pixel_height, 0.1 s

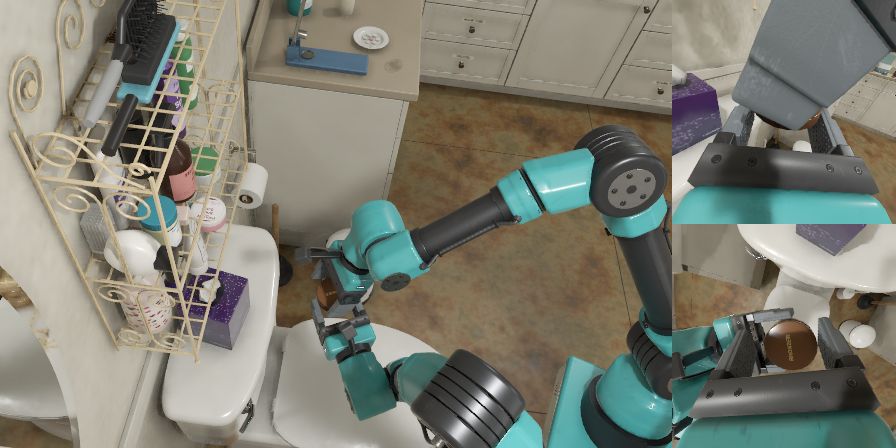R 66 1023 589, -38 92 -14, -35 -1 94, 76. L 78 1073 595, -35 -11 93, 93 0 35, 67. Camera 1560, 6 81 59, 100 -8 0

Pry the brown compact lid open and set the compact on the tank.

R330290552500500500499 L333301487500500500492
